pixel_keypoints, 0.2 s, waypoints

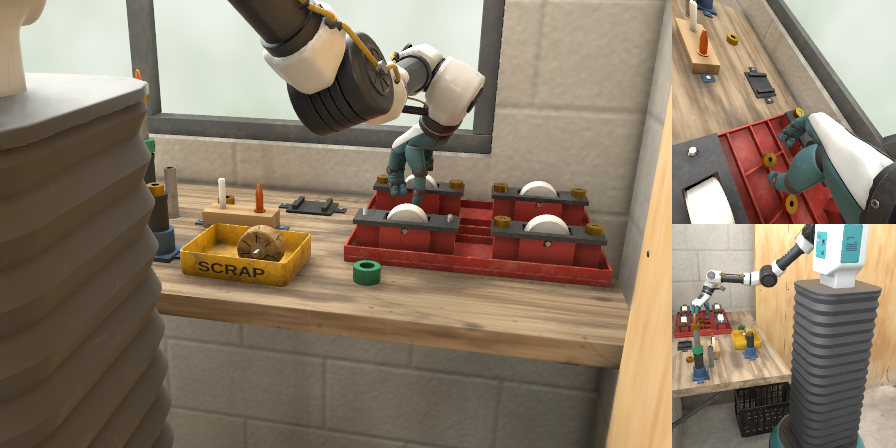R 125 -53 1139, -2 94 34, -38 -32 87, 48, tips 15 15 125, 23 79 126, 6 77 125, -10 40 66, -21 39 60. Base. Camera 406, 1 -94 -34

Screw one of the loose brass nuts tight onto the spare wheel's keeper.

R573372506577480511562466502t500505500i500494500m500495500r500500500l500500500 B500500500
